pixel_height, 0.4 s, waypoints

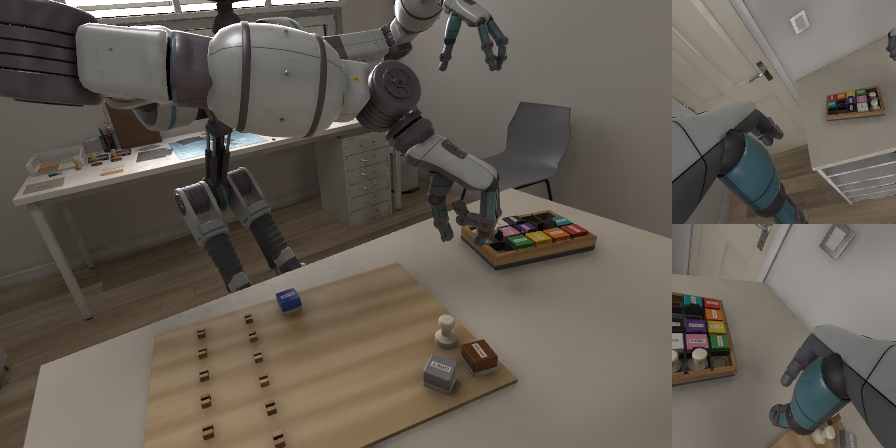R 180 313 554, 2 100 -2, 85 -2 -52, 17, tips 22 32 154, 23 84 155, 8 55 92. L 332 103 1063, 0 100 0, -70 0 71, 119, tips 22 14 152, 30 -130 154, 6 -130 154. Camera 425, -4 44 89, 100 10 0

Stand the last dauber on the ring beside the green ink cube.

R448263114500503501500t500500500i500500500m500500500 L467062324500500500500
